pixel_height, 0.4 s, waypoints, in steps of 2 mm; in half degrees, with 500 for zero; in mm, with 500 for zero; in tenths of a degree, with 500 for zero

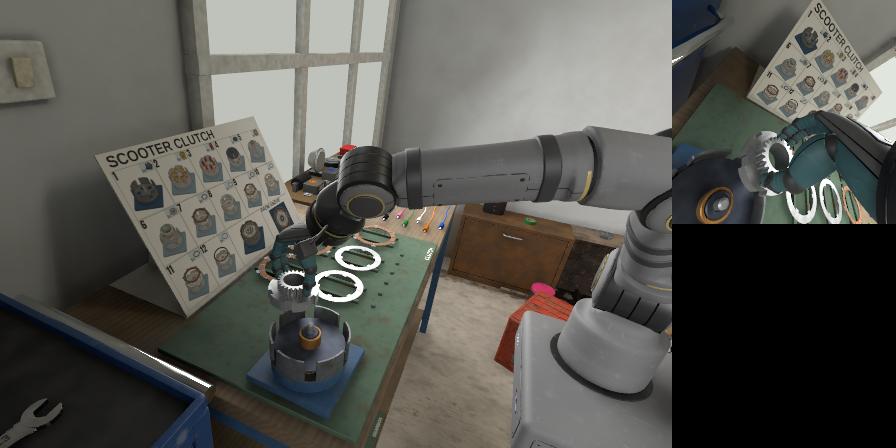R -37 329 457, 0 100 1, -68 -1 73, 42, tips 12 12 104, 21 66 105, 5 67 105. Base. Camera 1279, 3 45 89, 100 -7 0

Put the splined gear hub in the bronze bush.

R311307471499480499485t502527493i498484497m500488497 B500500500
